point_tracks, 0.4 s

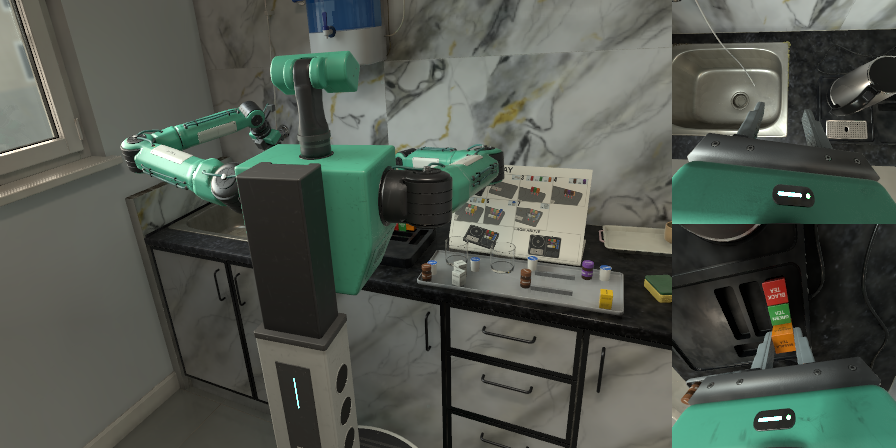R 271 -33 1827, 10 91 39, 48 -39 78, 28. L -211 -255 1824, 32 51 80, 81 30 -51, 56. Base. Camera 804, -10 -91 -39
0: (408.1, 182.8, 1.780)
1: (407.1, 216.5, 1.808)
2: (411.9, 211.5, 1.846)
10: (262.3, 131.1, 1.728)
11: (284.8, 155.1, 1.805)
12: (269.1, 150.4, 1.844)
base: (0.000, 0.000, 0.000)

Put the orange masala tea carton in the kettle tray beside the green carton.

0: (408.4, 188.6, 1.789)
1: (407.6, 221.9, 1.818)
2: (412.1, 217.1, 1.854)
10: (262.4, 131.1, 1.728)
11: (284.7, 155.1, 1.804)
12: (269.1, 150.3, 1.844)
